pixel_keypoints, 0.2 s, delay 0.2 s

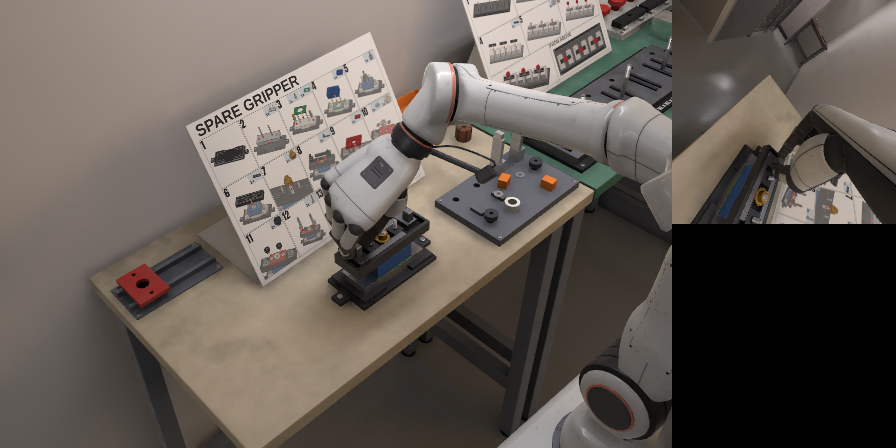R 34 33 1211, -15 53 83, -75 48 -45, 2, tips 21 51 176, 22 84 178, 9 64 89, -13 61 79, -32 59 72. Base. Camera 942, -4 -74 -67

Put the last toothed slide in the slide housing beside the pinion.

R535466499526522500514535498t500495500i499502500m500500500r499500500l501500500 B500500500
